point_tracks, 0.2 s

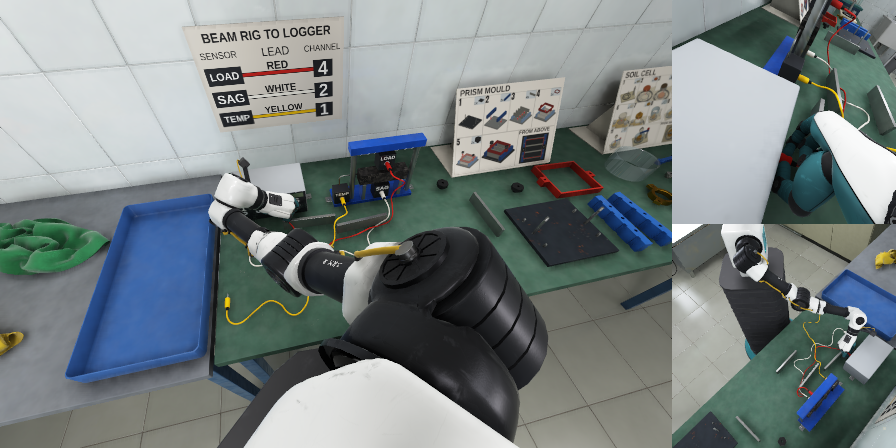R -164 -33 889, -4 41 91, 99 -12 10, 0, tips 18 38 105, 18 58 107, 7 45 63, -10 43 55, -22 42 51. Base. Head -55 51. Camera 703, 0 -62 -78
0: (278.7, 194.2, 0.779)
1: (281.0, 213.2, 0.888)
2: (287.3, 212.5, 0.890)
3: (0.018, 0.038, 0.105)
4: (0.018, 0.058, 0.107)
5: (0.007, 0.045, 0.063)
6: (-0.010, 0.043, 0.055)
7: (-0.022, 0.042, 0.051)
base: (0.000, 0.000, 0.000)
head: (-0.959, 0.891)

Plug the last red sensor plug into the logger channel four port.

0: (278.5, 195.3, 0.777)
1: (280.7, 214.3, 0.886)
2: (287.1, 213.5, 0.888)
3: (0.021, 0.060, 0.090)
4: (0.023, 0.036, 0.092)
5: (0.007, 0.044, 0.062)
6: (-0.010, 0.042, 0.056)
head: (-0.957, 0.891)
